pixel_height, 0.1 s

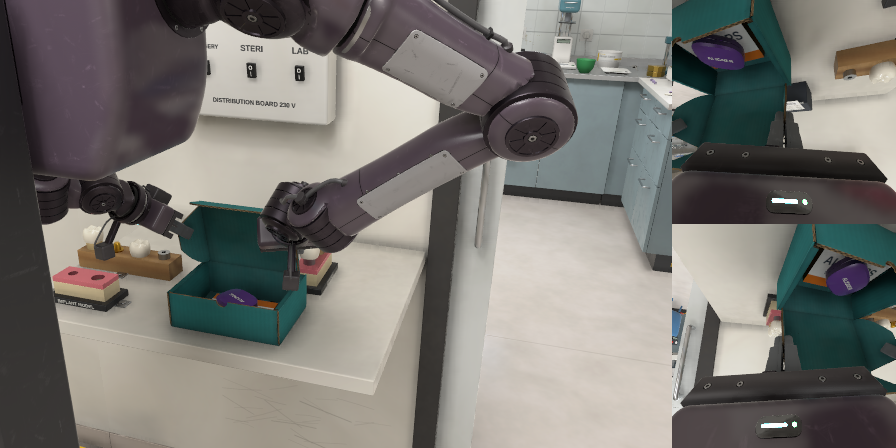R -60 428 963, -1 61 79, -100 7 -7, 2. L -269 427 1026, 44 61 65, -79 -7 60, 2. Base. Camera 582, 1 37 93, 100 -2 0

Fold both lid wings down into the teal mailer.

R291249150505516502498 L185234150502483496498 B500500500
